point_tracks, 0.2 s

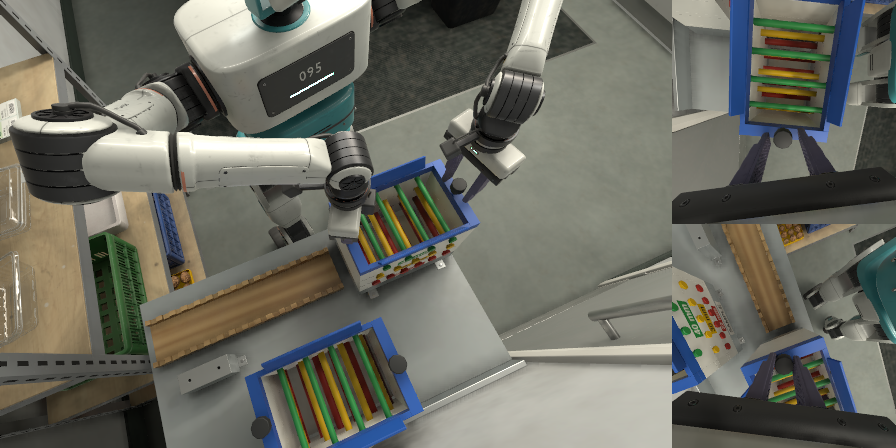R 25 12 684, 4 36 93, 12 -93 36, 30. L 257 -80 710, 4 37 93, -59 -74 32, 51. Base. Camera 912, -4 -37 -93
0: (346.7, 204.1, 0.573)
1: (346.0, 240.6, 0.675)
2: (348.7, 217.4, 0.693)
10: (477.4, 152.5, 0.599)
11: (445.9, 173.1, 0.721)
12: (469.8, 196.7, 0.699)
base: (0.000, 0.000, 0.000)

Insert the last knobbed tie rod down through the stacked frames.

0: (346.7, 204.3, 0.574)
1: (345.6, 244.0, 0.674)
2: (349.1, 214.4, 0.697)
10: (477.3, 152.4, 0.599)
11: (445.8, 173.0, 0.722)
12: (469.7, 196.6, 0.699)
